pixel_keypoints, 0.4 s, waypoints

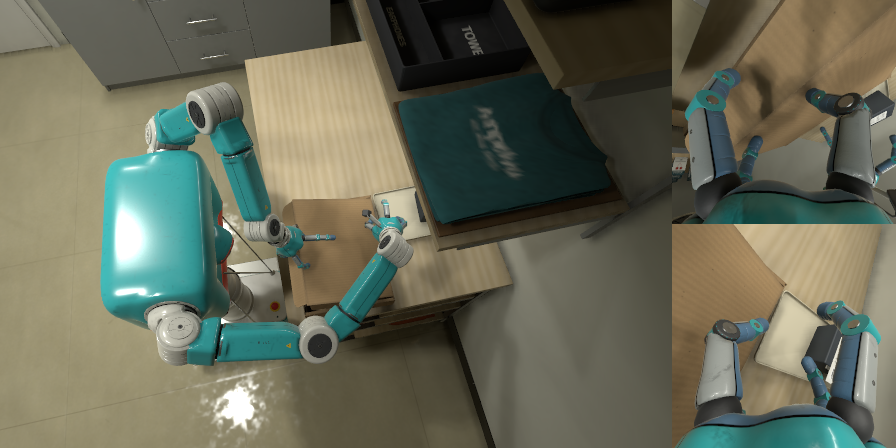R 143 -13 1182, -2 -37 93, 100 -3 1, 58, tips 0 -31 123, 53 0 123, 0 40 123, -98 0 106. L -91 72 1138, 40 30 87, -17 -90 39, 73, tips 0 39 123, 64 0 123, 0 -48 123, -98 0 106. Base. Camera 1226, 0 -39 -92

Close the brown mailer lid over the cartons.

R551517503533494503556493503t500499500i500500500m500500500r500500499 L446519500465512502470561499t500501500i500500500m500499499r500500500 B500500500
